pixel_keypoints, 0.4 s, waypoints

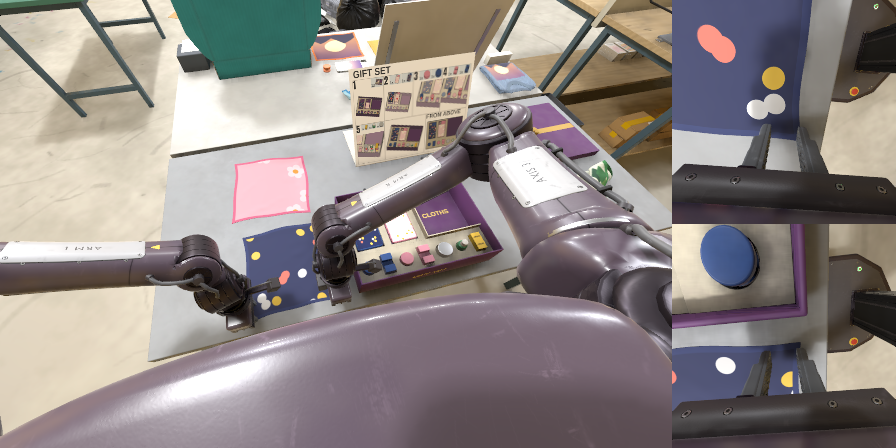R 0 175 673, 0 50 87, 24 84 -48, 29. L -214 223 646, 0 49 87, 24 84 -48, 30. Base. Head -14 60. Camera 692, 0 -50 -87

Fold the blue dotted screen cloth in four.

R499575505497584504501611504 L401614513418644511416615511 B500499500 E497499
